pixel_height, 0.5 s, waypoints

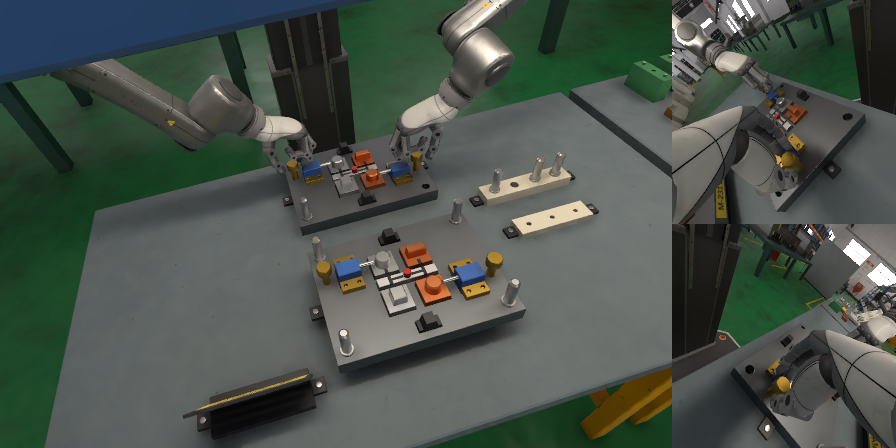R -165 566 703, 0 100 0, 85 0 53, 33, tips 14 26 134, 26 75 136, 7 75 136, -11 43 71. L 111 564 693, 2 100 1, 100 -2 -1, 33, tips 14 -26 134, 26 -75 135, 7 -75 135, -11 -44 71. Base. Camera 643, -8 74 67, 99 11 0

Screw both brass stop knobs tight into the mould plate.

R291162077500403501499t500500500i500500500m500500500r500500500 L415152079498404500501t500500500i500500500m500500500r500500499 B500500500
